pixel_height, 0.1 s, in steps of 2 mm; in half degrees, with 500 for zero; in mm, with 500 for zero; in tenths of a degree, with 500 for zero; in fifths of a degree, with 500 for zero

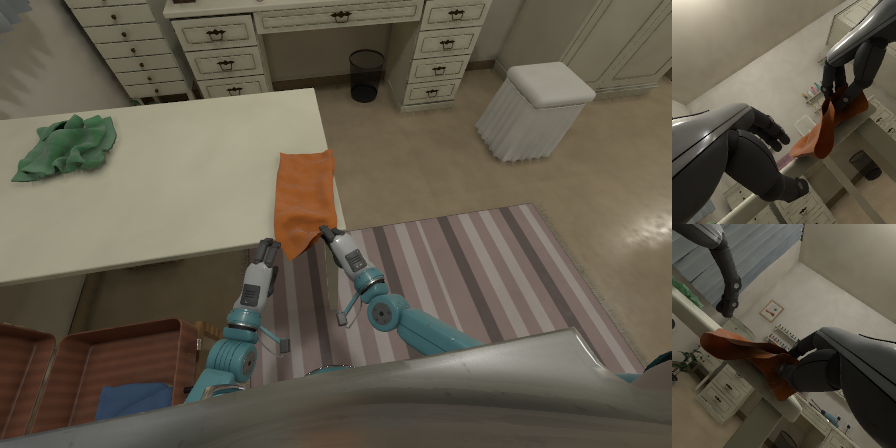R -17 592 326, -39 62 69, -30 -79 54, 0, tips 23 65 116, 21 75 125, 5 38 120. L -141 591 275, 13 56 82, -8 83 -55, 52, tips 15 -14 125, 21 -80 125, 4 -80 125. Base. Head -10 58. Camera 1378, 0 85 53, 100 0 0

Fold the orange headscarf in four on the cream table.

Rt497514490i499480495m500498499 L277259392501497500499t500500500i500500500m500501500 E500500
